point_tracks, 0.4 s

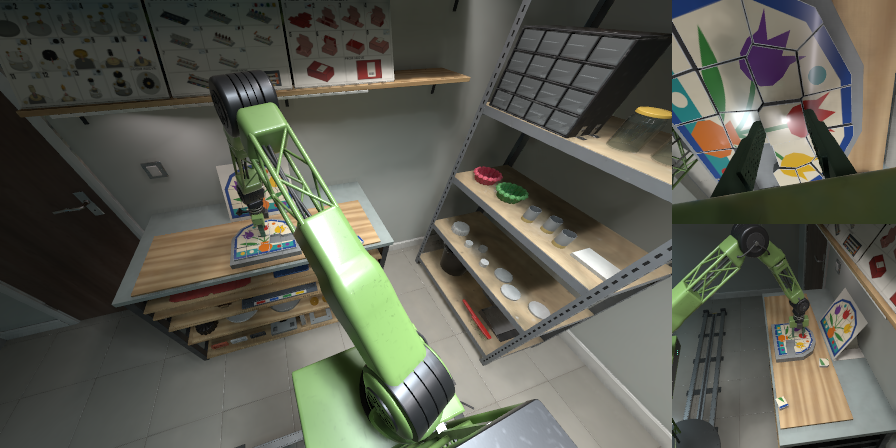R -357 37 1101, -1 71 70, -26 -68 69, 51. Base. Camera 1740, 0 -71 -70
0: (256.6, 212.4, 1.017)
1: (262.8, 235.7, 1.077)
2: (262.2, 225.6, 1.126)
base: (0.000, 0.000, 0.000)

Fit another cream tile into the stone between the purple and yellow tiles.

0: (256.6, 212.5, 1.017)
1: (262.8, 237.0, 1.072)
2: (262.1, 224.7, 1.131)
